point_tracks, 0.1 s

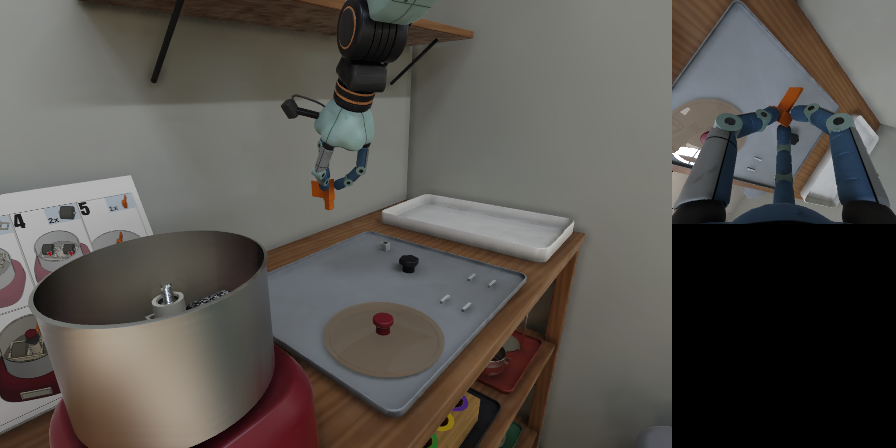R -10 -78 657, -23 70 68, 55 -48 68, 16, tips 0 -15 146, 15 9 146, -13 8 147. Base. Camera 385, -2 -95 -33
0: (346.0, 118.9, 0.576)
1: (323.3, 183.0, 0.645)
2: (334.8, 174.9, 0.669)
3: (0.000, -0.015, 0.146)
4: (0.015, 0.009, 0.146)
5: (-0.013, 0.008, 0.147)
base: (0.000, 0.000, 0.000)

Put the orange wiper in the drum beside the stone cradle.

0: (329.7, 108.8, 0.527)
1: (309.3, 177.6, 0.601)
2: (317.0, 172.6, 0.615)
3: (0.000, -0.007, 0.142)
4: (0.005, 0.004, 0.141)
5: (-0.002, 0.001, 0.140)
